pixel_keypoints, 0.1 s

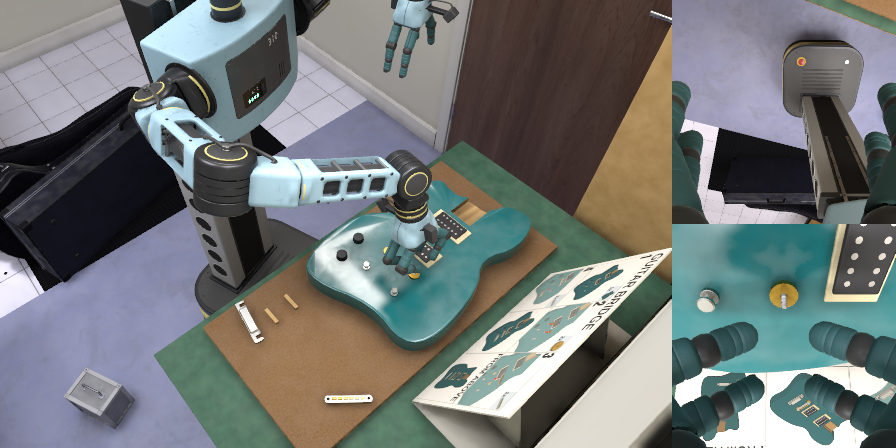R 163 78 1071, 20 73 65, 75 -54 38, 26, tips 19 -21 109, 19 21 109, -19 20 109, -19 -20 109. L 158 -368 1175, 2 61 79, -53 68 -50, 112, tips 19 66 131, 19 -66 131, -19 -66 131, -19 66 131. Base. Camera 1016, -3 -61 -80

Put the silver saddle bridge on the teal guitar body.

R575487496573567496591545498t500500500i500501500m500501500r500500500 L577165500 B500500500
